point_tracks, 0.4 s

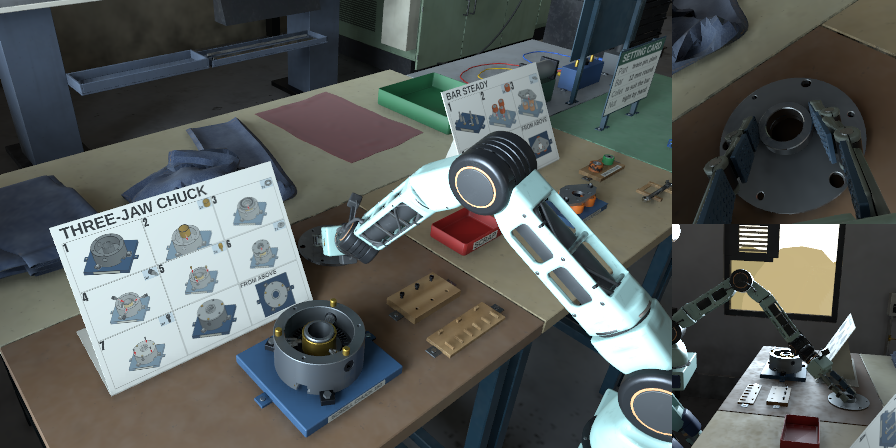R -7 33 1360, -19 1 98, 98 -9 19, 58. Camera 805, 3 -83 -55
0: (342.7, 238.0, 1.243)
1: (315.8, 238.6, 1.353)
2: (348.4, 235.4, 1.368)

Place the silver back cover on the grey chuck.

0: (344.9, 226.1, 1.191)
1: (320.0, 227.1, 1.303)
2: (347.6, 224.6, 1.315)
